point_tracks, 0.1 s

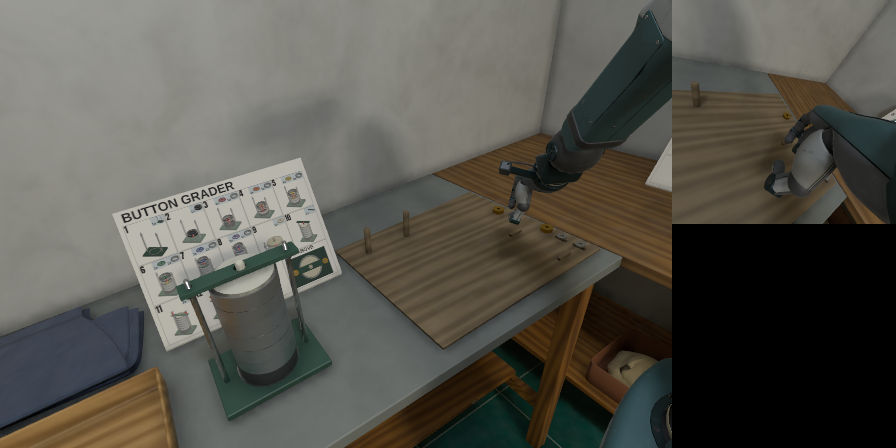R 377 -19 810, -12 79 59, 34 -53 78, 19, tips 17 24 106, 17 71 108, 6 44 75. Base. Camera 586, -11 -85 -51
0: (534.3, 165.0, 0.739)
1: (510.1, 218.9, 0.795)
2: (509.6, 209.7, 0.826)
3: (0.017, 0.024, 0.106)
4: (0.017, 0.071, 0.108)
5: (0.006, 0.044, 0.075)
base: (0.000, 0.000, 0.000)

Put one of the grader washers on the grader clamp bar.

0: (554.6, 166.9, 0.765)
1: (529.9, 218.8, 0.823)
2: (530.3, 210.0, 0.852)
3: (0.017, 0.023, 0.106)
